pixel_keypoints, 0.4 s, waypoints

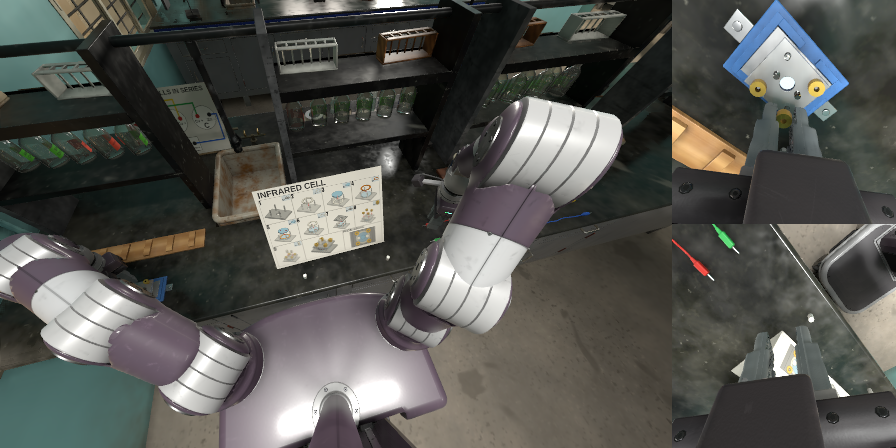R 288 -9 662, 0 53 85, -27 82 -51, 24. L -672 186 724, 1 54 84, -67 63 -40, 15. Base. Camera 786, 0 -54 -84

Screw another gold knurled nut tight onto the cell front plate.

R613455500596485500595503500 L258564508288589510296580504 B500500500
